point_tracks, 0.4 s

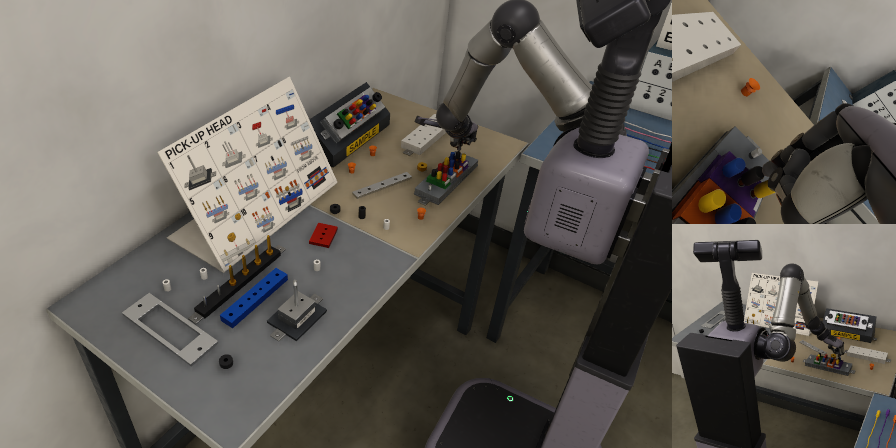R 327 -201 1621, 5 67 74, 60 -62 51, 0, tips 18 37 68, 15 40 105, 5 37 62, -8 34 56. Base. Camera 1833, 0 -76 -65
0: (463.5, 110.3, 1.532)
1: (457.0, 148.9, 1.616)
2: (460.7, 144.7, 1.627)
3: (0.018, 0.037, 0.068)
4: (0.015, 0.040, 0.105)
5: (0.005, 0.037, 0.062)
6: (-0.008, 0.034, 0.056)
base: (0.000, 0.000, 0.000)

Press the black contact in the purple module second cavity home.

0: (462.2, 118.2, 1.547)
1: (455.8, 156.1, 1.631)
2: (459.6, 151.9, 1.641)
